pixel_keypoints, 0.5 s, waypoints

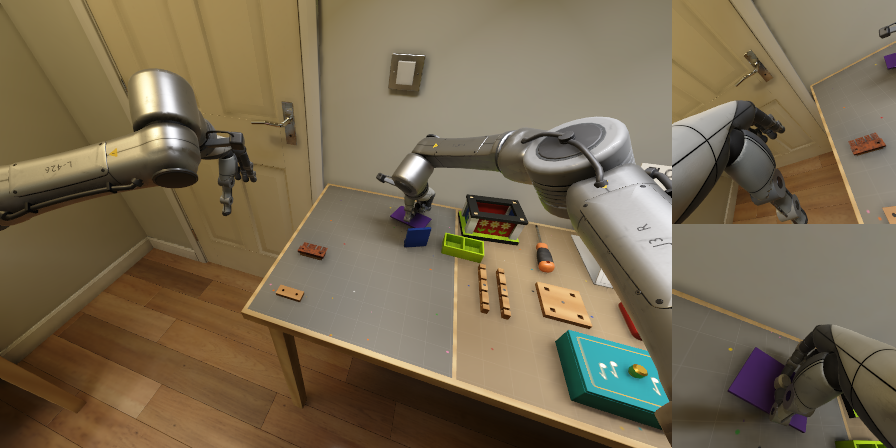R 242 -24 859, 0 76 66, 66 -49 57, 5, tips 17 35 122, 19 66 123, 7 47 78, -11 43 69. L -203 -68 574, 0 75 66, -7 65 -75, 104, tips 9 10 133, 25 -112 135, 7 -113 135, -11 -113 131. Camera 564, 0 -75 -66

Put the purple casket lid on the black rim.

R586415454577469461580465455t501509498i501491496m500500494r500501494 L389369500394477500413428500
